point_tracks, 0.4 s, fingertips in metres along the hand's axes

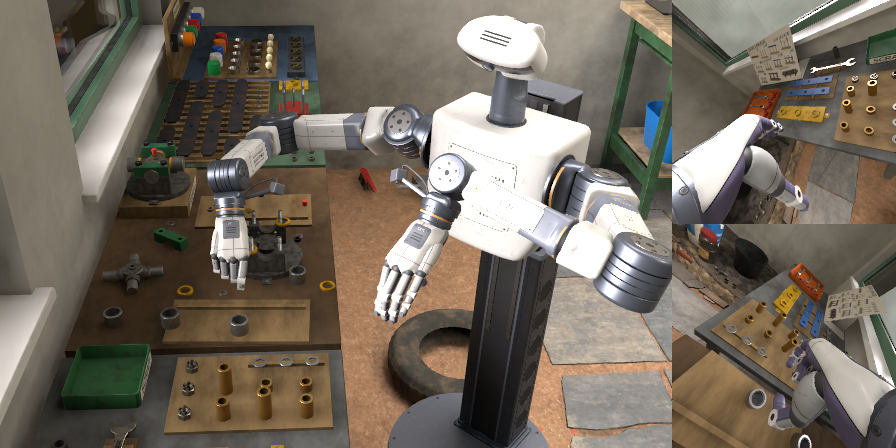R -199 118 1580, 0 84 55, 10 54 -83, 28, tips 16 17 108, 16 77 109, 6 43 75, -10 40 66, -22 40 59. L 115 123 1295, -1 85 53, 67 -39 64, 96, tips 15 12 123, 21 -106 124, 4 -106 125, -13 -107 122, -28 -104 102. Base. Camera 1085, 1 -85 -52
0: (236.6, 231.8, 1.514)
1: (240.6, 272.2, 1.600)
2: (240.5, 286.0, 1.560)
3 thumb: (0.016, 0.017, 0.108)
4 index: (0.016, 0.077, 0.109)
5 middle: (0.006, 0.043, 0.075)
6 ring: (-0.010, 0.040, 0.066)
7 little: (-0.022, 0.040, 0.059)
10: (405.4, 235.7, 1.231)
11: (421.4, 279.5, 1.331)
12: (380.5, 309.6, 1.258)
13 thumb: (0.015, 0.012, 0.123)
14 index: (0.021, -0.106, 0.124)
15 middle: (0.004, -0.106, 0.125)
16 ring: (-0.013, -0.107, 0.122)
17 little: (-0.028, -0.104, 0.102)
base: (0.000, 0.000, 0.000)

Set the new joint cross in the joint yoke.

0: (236.7, 231.8, 1.514)
1: (240.6, 262.8, 1.628)
2: (240.5, 296.2, 1.531)
3 thumb: (0.017, -0.011, 0.124)
4 index: (0.021, 0.106, 0.124)
5 middle: (0.006, 0.101, 0.125)
10: (405.5, 235.7, 1.231)
11: (421.5, 279.5, 1.331)
12: (380.6, 309.7, 1.258)
